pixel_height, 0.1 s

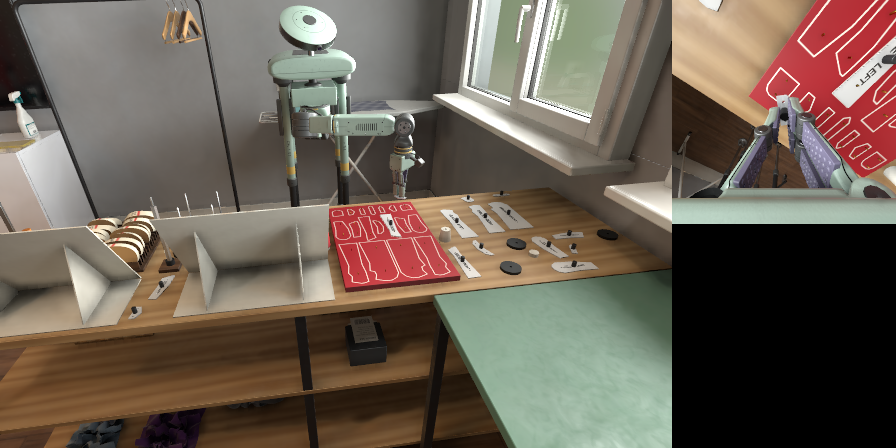R 221 585 1279, 0 100 0, -69 0 -72, 9. Base. Camera 666, -2 49 87, 100 4 0

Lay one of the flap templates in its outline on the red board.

R397191082500544500491
